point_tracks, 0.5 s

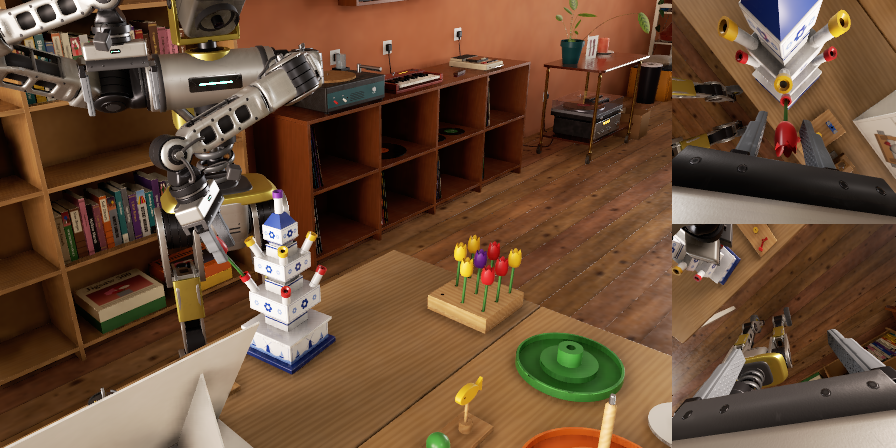R -411 -230 1225, 3 92 40, -94 16 -29, 110. L -211 47 1190, 37 82 44, -9 51 -86, 44. Base. Camera 1505, -3 -92 -40
0: (112.8, 41.3, 1.177)
1: (157.7, 101.4, 1.245)
2: (88.2, 108.5, 1.206)
10: (193.5, 194.5, 1.136)
11: (219.0, 257.1, 1.162)
12: (227.4, 238.7, 1.217)
base: (0.000, 0.000, 0.000)

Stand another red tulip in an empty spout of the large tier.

0: (112.8, 41.3, 1.177)
1: (157.8, 101.4, 1.245)
2: (88.2, 108.5, 1.206)
10: (184.7, 182.5, 1.124)
11: (210.7, 246.0, 1.150)
12: (219.5, 227.9, 1.205)
